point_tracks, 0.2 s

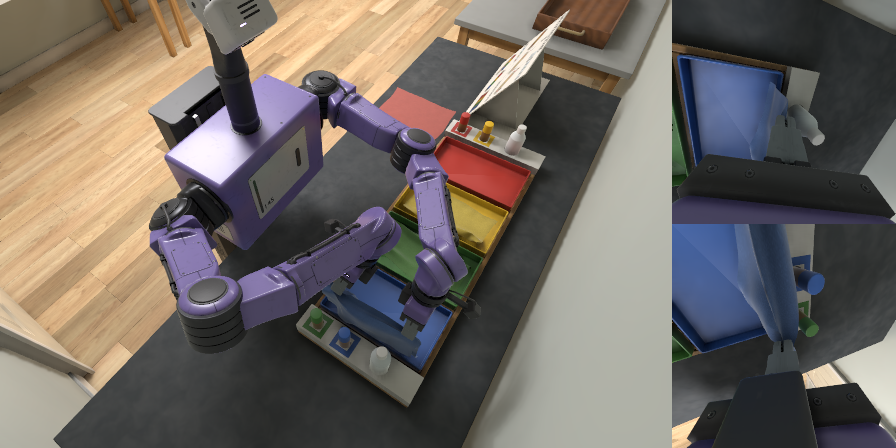R 7 144 917, -34 62 70, -49 52 -70, 2. L 159 229 855, -14 75 65, -55 49 -68, 2. Base. Camera 1800, -3 -56 -83
0: (358.1, 256.1, 0.833)
1: (340.4, 282.7, 0.925)
2: (335.7, 288.7, 0.910)
10: (425.6, 294.8, 0.777)
11: (407.1, 333.4, 0.848)
12: (411.4, 326.7, 0.862)
base: (0.000, 0.000, 0.000)

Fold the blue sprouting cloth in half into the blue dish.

0: (358.1, 256.0, 0.833)
1: (340.1, 282.9, 0.924)
2: (335.9, 288.4, 0.910)
10: (425.8, 294.7, 0.777)
11: (407.4, 333.2, 0.848)
12: (411.4, 327.0, 0.862)
base: (0.000, 0.000, 0.001)
